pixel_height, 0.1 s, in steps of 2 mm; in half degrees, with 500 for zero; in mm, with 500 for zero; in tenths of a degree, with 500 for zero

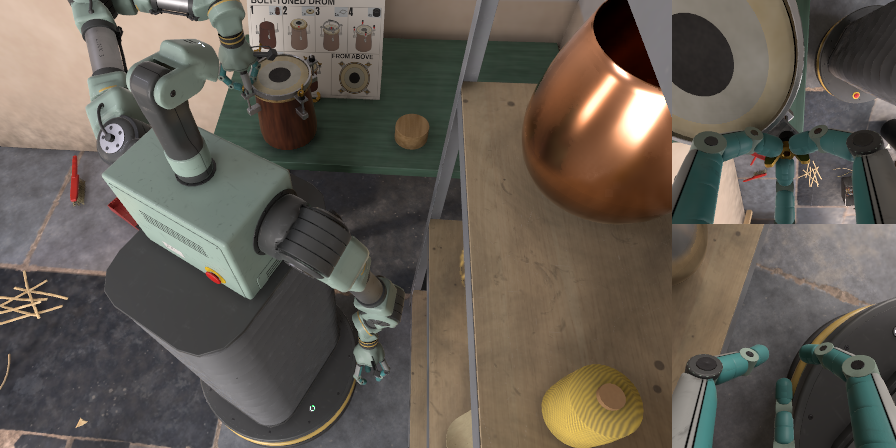R 41 1506 372, 3 91 -42, -95 15 27, 36, tips 0 -26 146, 22 13 147, -22 13 147. L -277 849 958, 0 100 1, 40 1 -92, 10, tips 0 14 131, 9 -5 131, -13 -6 131. Base. Camera 1839, -4 85 53, 100 4 0

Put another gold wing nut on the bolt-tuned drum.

R369374166500500500501t500500501i501500500m500500500 L246089495500571500490t500495497i496503497m509506494 B500500500
